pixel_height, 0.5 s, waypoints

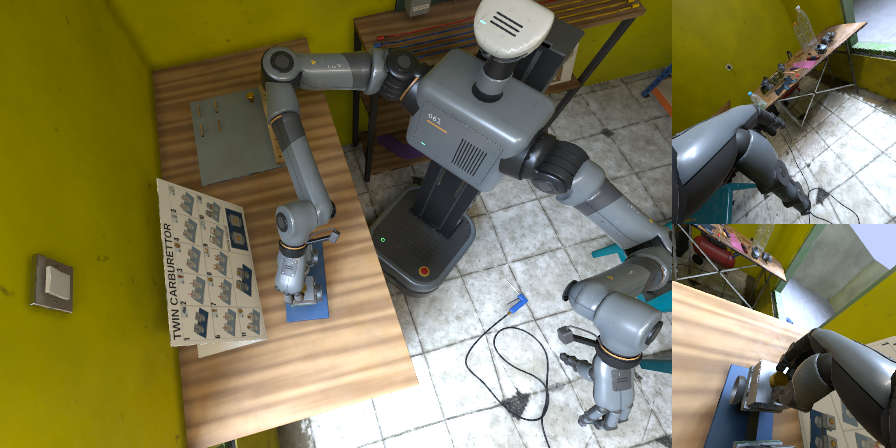R -120 921 213, 1 100 0, -26 0 -97, 19, tips 15 28 124, 25 65 125, 6 62 124, -13 40 60. L 459 825 -19, -1 100 0, -16 0 99, 96, tips 17 13 122, 29 -106 123, 6 -107 125, -18 -107 121. Base. Camera 1064, -3 92 39, 100 3 0

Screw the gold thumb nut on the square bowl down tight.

R299287143500619501485t504518495i499491497m500494497r500502496 L577388239500500500500 B500500500
